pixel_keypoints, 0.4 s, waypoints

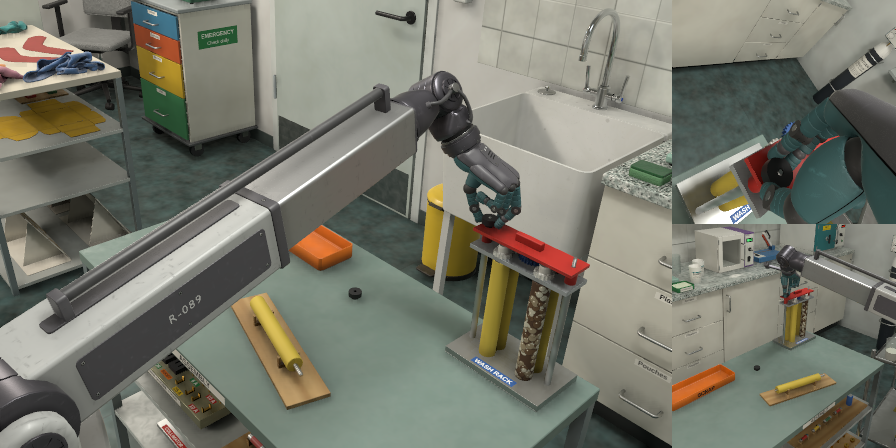R 261 -11 1145, -2 87 49, 94 19 -30, 18, tips 16 30 122, 24 63 123, 7 64 123, -8 30 72, -17 31 63. Base. Camera 818, 2 -87 -49

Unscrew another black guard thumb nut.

R662391499647490490657487509t504533483i497483494m498481491r500498494l501500496 B500500499
